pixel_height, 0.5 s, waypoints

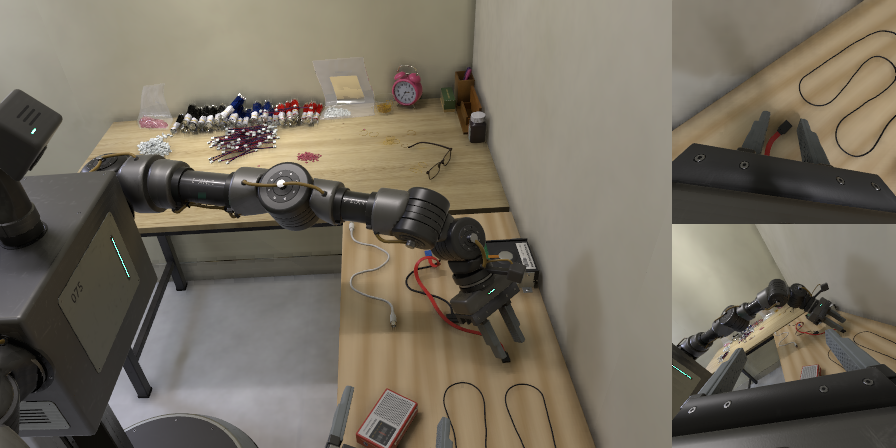R 13 598 390, 20 7 98, 93 31 -21, 110. L 225 792 643, 39 82 -43, -79 5 -62, 39. Camera 829, -6 61 79, 100 10 0

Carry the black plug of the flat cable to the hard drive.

R394413230 L504352013500502500500
